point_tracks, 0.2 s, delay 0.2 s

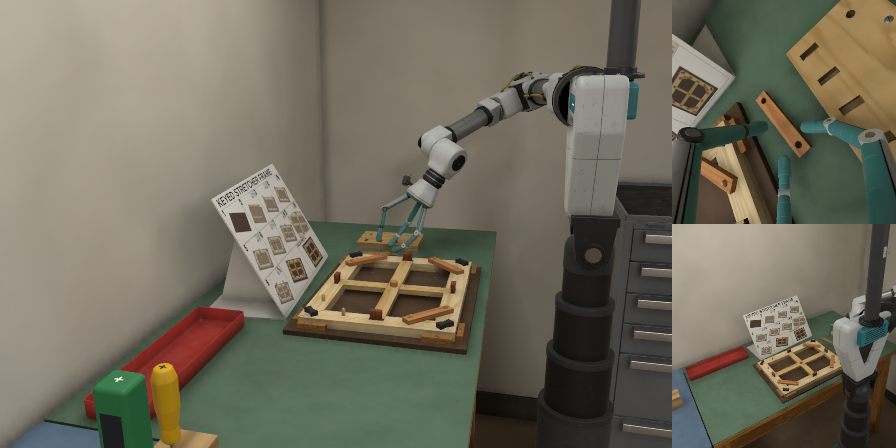R 145 55 1702, -56 81 17, 82 51 24, 45, tips 0 -28 199, 25 15 200, -25 15 199. Base. Camera 556, -2 -96 -27
0: (412.0, 207.4, 1.681)
1: (377.7, 236.7, 1.694)
2: (396.5, 248.5, 1.709)
3: (0.000, -0.028, 0.199)
4: (0.025, 0.015, 0.200)
5: (-0.025, 0.015, 0.199)
base: (0.000, 0.000, 0.000)

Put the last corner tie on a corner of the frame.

0: (395.9, 198.2, 1.697)
1: (373.4, 236.4, 1.683)
2: (390.2, 241.5, 1.721)
3: (0.000, -0.028, 0.200)
5: (-0.025, 0.014, 0.199)
